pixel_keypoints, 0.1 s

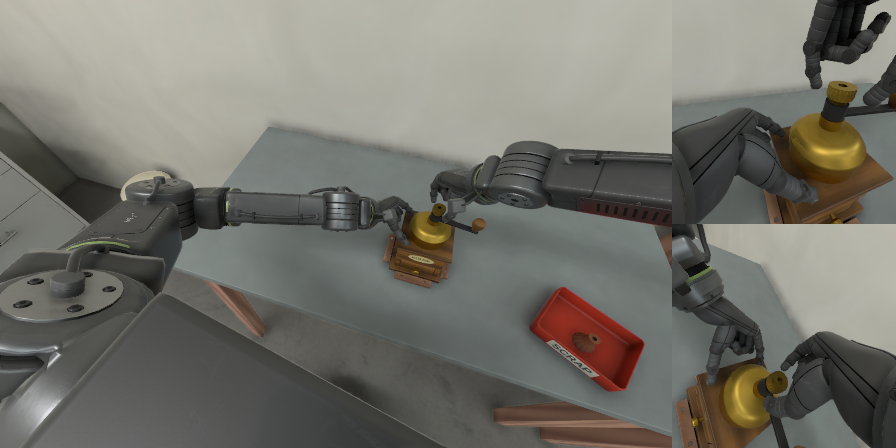R 209 -33 555, 0 59 81, -25 -78 57, 24, tips 13 14 104, 13 65 105, 6 37 63, -8 34 55, -18 33 50. L 160 6 632, 64 60 48, -32 77 -55, 50, tips 18 3 105, 16 -82 106, 6 -37 60, -8 -34 54, -18 -33 49. Base. Camera 625, 0 -58 -81

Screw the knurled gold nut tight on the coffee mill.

R623407503608489499597461505t499499500i500500500m500500500r500500499l501500499 L539453507565525504571485510t495500500i497499500m500500499r500500500l500500500 B500500500
